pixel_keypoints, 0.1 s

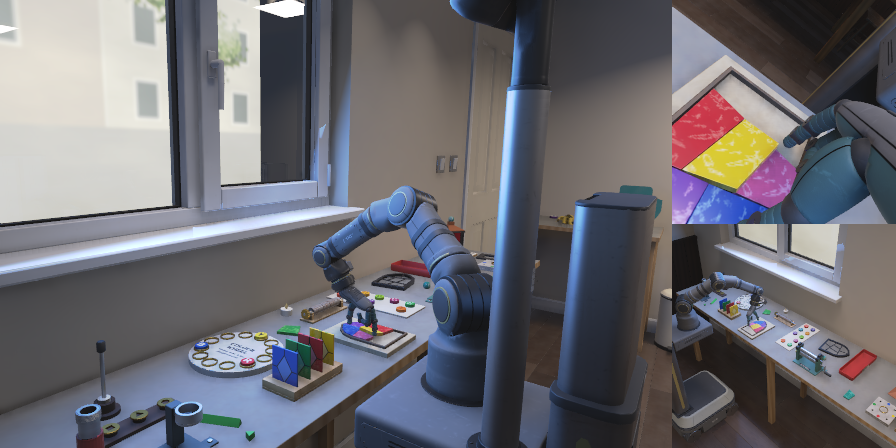R 69 273 1289, 1 93 37, 77 23 -60, 48, tips 13 -2 105, 13 81 106, 5 36 62. Base. Camera 524, 2 -99 -16

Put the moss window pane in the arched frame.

R525592502516644500534656504t500500500i500499500m500500500 B500500500
